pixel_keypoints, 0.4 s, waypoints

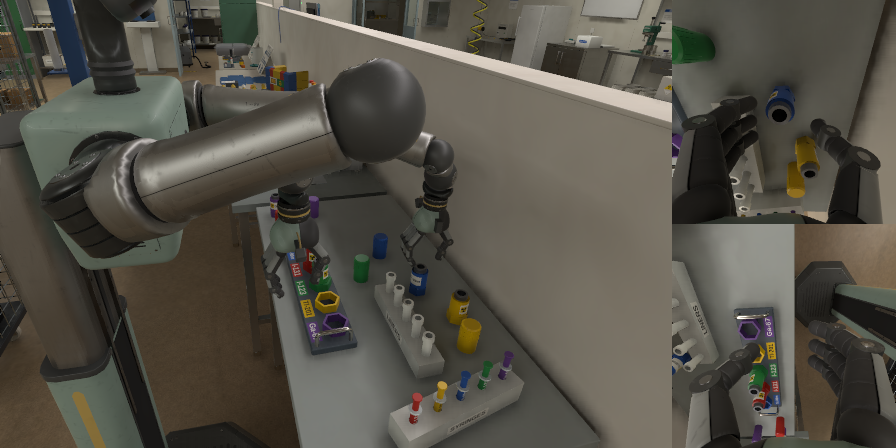R -80 113 813, -2 87 49, -96 12 -26, 57, tips 0 -38 145, 23 36 146, 0 37 147, -23 36 146. L 236 84 1084, -6 87 49, 99 -2 15, 63, tips 0 41 145, 23 -39 147, 0 -39 146, -23 -38 147. Base. Camera 721, 2 -87 -49

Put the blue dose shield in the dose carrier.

Rt500500500i500500500m500500500r500500500 L591504513595560512571562513t500496500i500503500m500504500r500503500
